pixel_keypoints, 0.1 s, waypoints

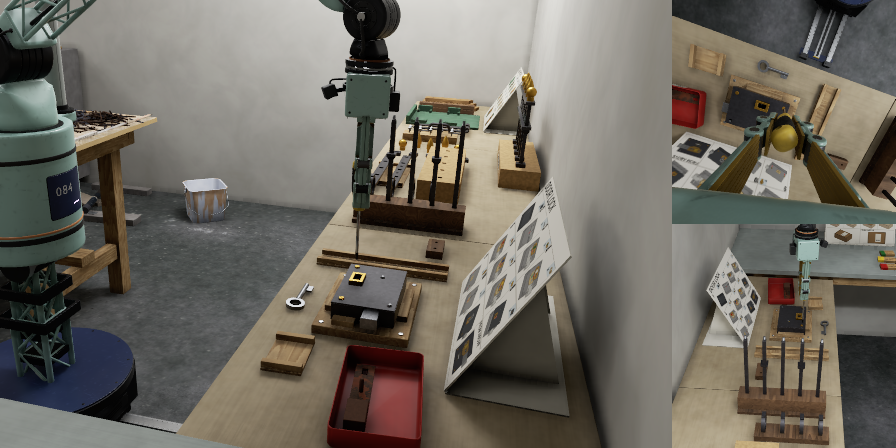R 51 -61 1248, -4 93 36, 5 -35 93, 30. Base. Camera 1362, 4 -93 -35

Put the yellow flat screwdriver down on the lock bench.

R528365500527455512522450489 B500500500
